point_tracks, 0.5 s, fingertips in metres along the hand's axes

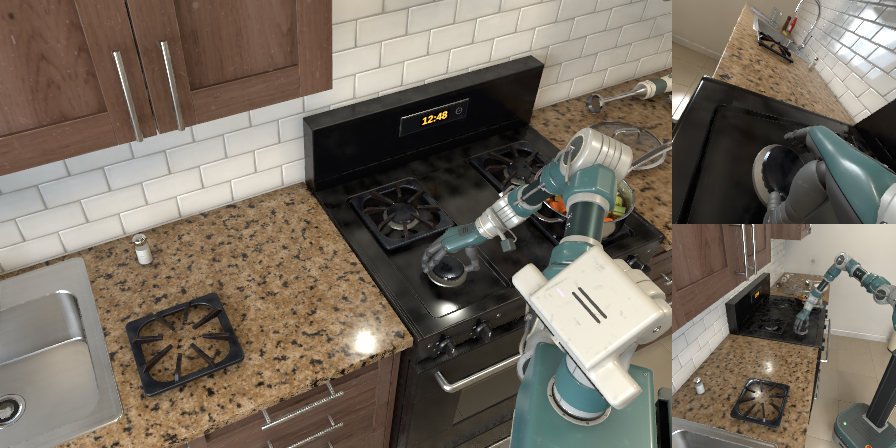R 289 113 1540, -8 76 64, -100 -10 -1, 87, tips 18 9 110, 25 110 122, 3 112 126, -14 107 123, -21 39 60. Base. Camera 1166, 0 -72 -70
0: (460.6, 232.1, 1.463)
1: (471.5, 270.2, 1.540)
2: (429.1, 266.1, 1.539)
3 thumb: (0.018, 0.009, 0.110)
4 index: (0.025, 0.110, 0.122)
5 middle: (0.003, 0.112, 0.126)
6 ring: (-0.014, 0.107, 0.123)
7 little: (-0.021, 0.039, 0.060)
base: (0.000, 0.000, 0.000)

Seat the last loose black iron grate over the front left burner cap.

0: (460.5, 232.1, 1.463)
1: (472.7, 270.3, 1.541)
2: (427.8, 266.0, 1.539)
4 index: (0.023, 0.116, 0.119)
5 middle: (0.004, 0.120, 0.124)
6 ring: (-0.014, 0.118, 0.118)
